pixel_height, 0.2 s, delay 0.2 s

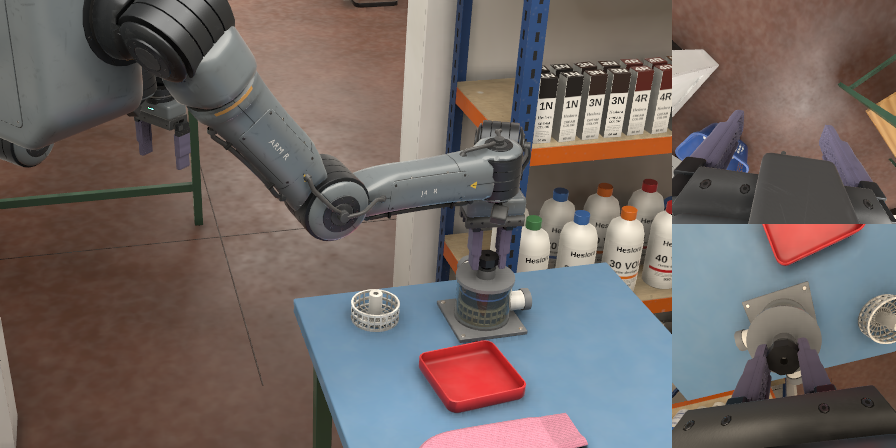R 265 857 1431, 0 100 0, -99 0 -13, 34. L -327 866 1832, 0 100 0, 79 0 -61, 94. Base. Camera 975, 1 49 87, 100 -2 0

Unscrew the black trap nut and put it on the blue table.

R486258119500398500466 L163154110 B500500500
